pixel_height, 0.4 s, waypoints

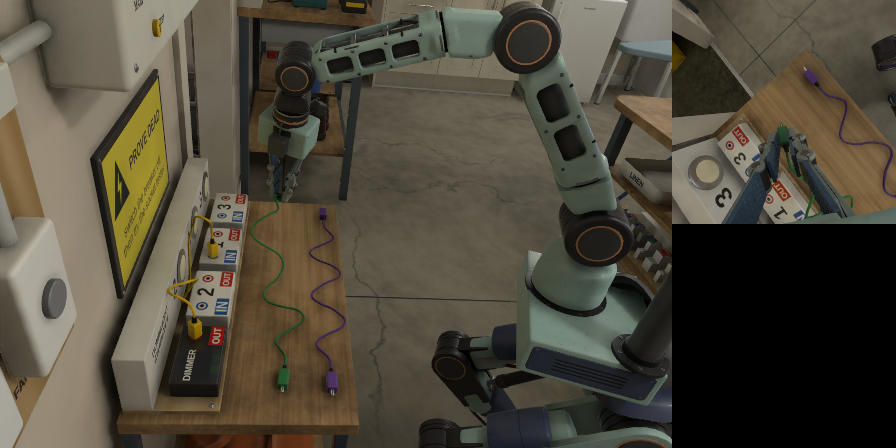R -60 543 897, -8 97 23, 92 16 -35, 15. Base. Camera 645, 5 57 82, 100 -10 0

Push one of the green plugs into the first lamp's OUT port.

R265195108455520520486
